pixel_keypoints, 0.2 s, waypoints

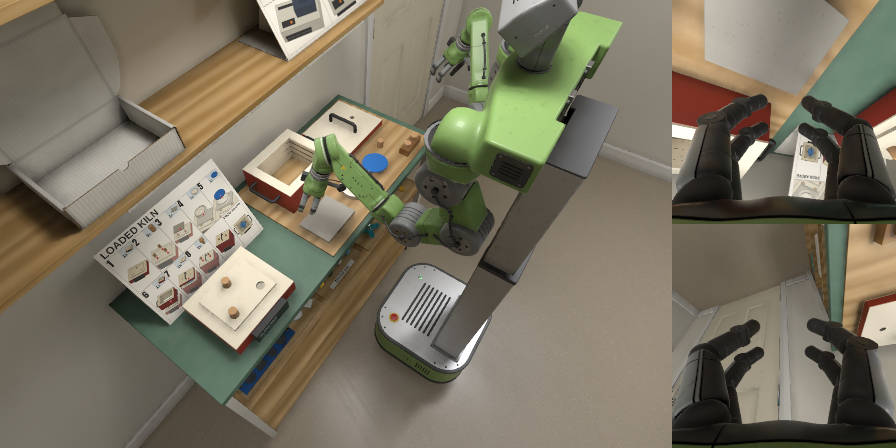R 411 -579 1487, -20 28 94, -81 50 -32, 51, tips 18 -34 147, 18 34 147, -18 34 147, -18 -34 147. L -89 -67 1266, -27 54 80, -19 79 -59, 37, tips 18 27 146, 18 -26 147, -18 -27 147, -18 26 146. Base. Camera 1116, -3 -57 -82

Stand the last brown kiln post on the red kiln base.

R621241500613267501598280499t500500500i500500500m500500500r500500500 L490419524478463523485441525i500499500m500501500r500500500 B500500500
